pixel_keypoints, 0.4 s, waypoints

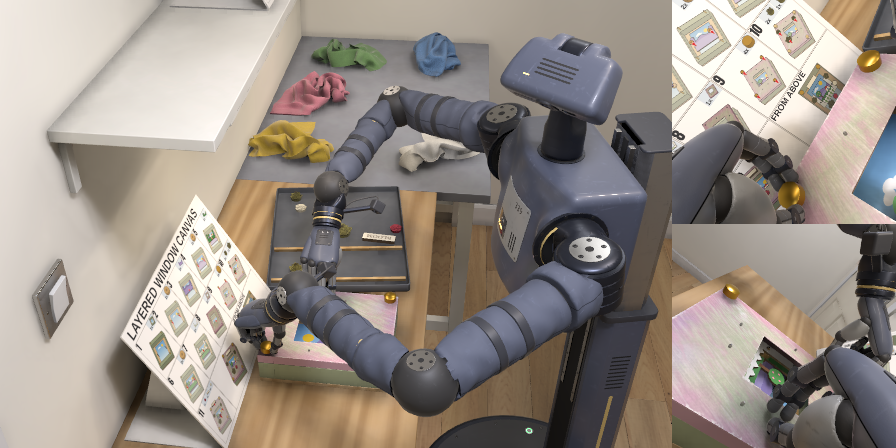R -16 144 1645, -3 93 35, -14 35 -93, 2, tips 15 39 124, 24 56 125, 6 56 126, -10 40 66, -21 39 60. L -133 230 1529, 2 81 58, 79 35 -51, 18, tips 15 -29 124, 23 -62 125, 7 -62 125, -10 -41 57, -21 -40 52. Base. Camera 1165, -2 -81 -59

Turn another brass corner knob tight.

R493530506494602512490616500t500478504i500500500m500500500r500500500l500500500 L425607501431683501428672500t500489498i499505498m500505498r499498499l500499499 B500500500
